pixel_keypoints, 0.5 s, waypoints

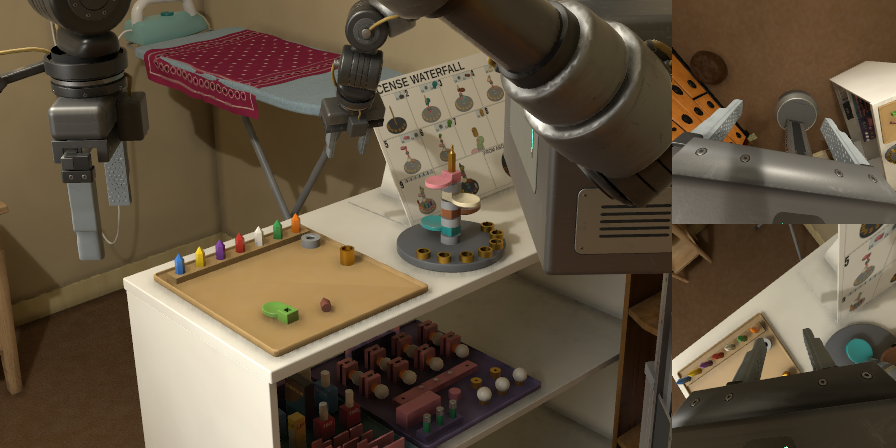R 19 -144 2087, -11 63 77, 96 -14 25, 52. L -207 -6 988, 3 91 40, 2 -40 91, 110. Camera 1688, -3 -91 -40

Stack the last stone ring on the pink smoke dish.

R470409504452465512493463503 L254298501285449501255534501
